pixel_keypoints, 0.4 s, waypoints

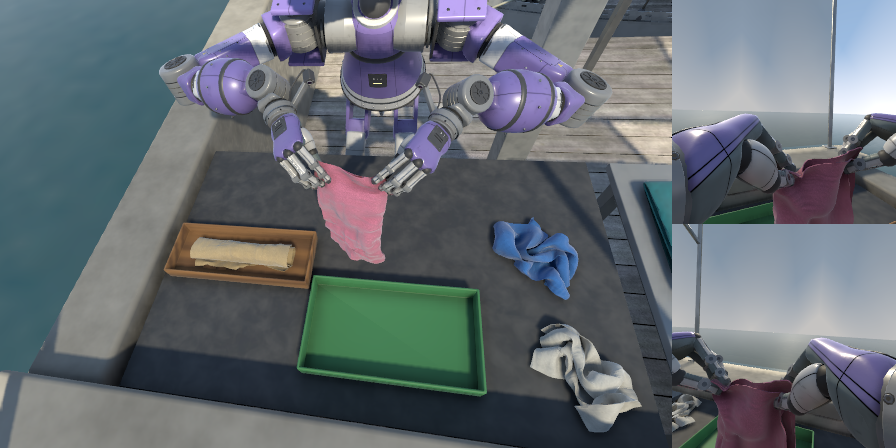R -23 -89 671, 62 74 28, -18 48 -86, 0, tips 14 40 125, 20 51 126, 4 50 125, -12 47 122. L 84 -80 653, -67 58 46, 18 -48 86, 0, tips 14 -39 125, 23 -50 126, 5 -50 126, -13 -47 121. Base. Camera 1647, -11 -52 -85

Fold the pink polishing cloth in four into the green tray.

R446348508489422507487427507t504529487i499482492m500492496r500501500 L594361508544426508544432508t505471487i496518492m501508495r500499500 B500500500
